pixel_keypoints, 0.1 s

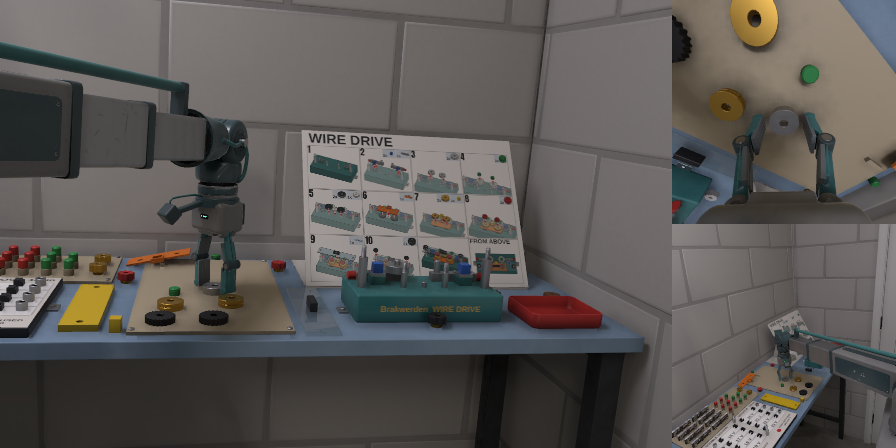R -197 93 1119, -6 98 19, -78 -17 61, 50. Base. Camera 331, 6 -98 -19

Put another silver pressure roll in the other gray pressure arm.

R381477500
